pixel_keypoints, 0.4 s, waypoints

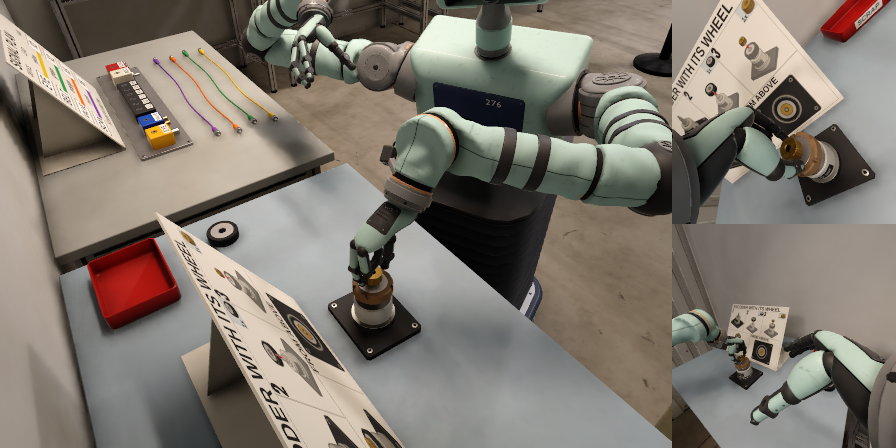R -10 -261 836, 53 85 -7, -73 41 -55, 81, tips 13 -10 103, 18 89 104, 3 90 105. L 54 68 699, 7 76 65, 75 -47 46, 20, tips 14 -17 104, 13 -62 105, 6 -36 56. Base. Camera 619, -6 -75 -65

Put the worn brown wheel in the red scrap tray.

R457187500514262500471283500 L535474498552571484521570516t500501500i500499500m500500506 B500500500
